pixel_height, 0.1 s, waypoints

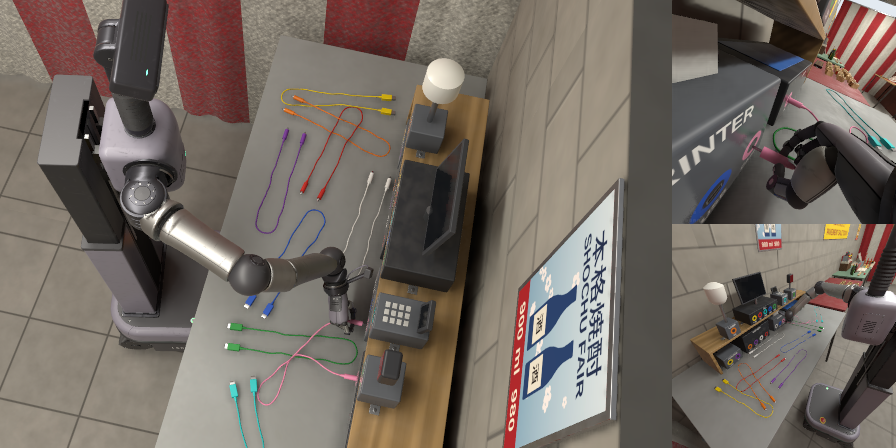R 171 1785 537, 45 88 -11, -25 0 -97, 3, tips 14 27 90, 16 47 91, 6 38 52, -8 36 46. Base. Camera 1816, 6 91 42, 100 -7 0

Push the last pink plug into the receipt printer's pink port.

R353323031500500500497t503513494i501488493m500500500r500500500 B500500500
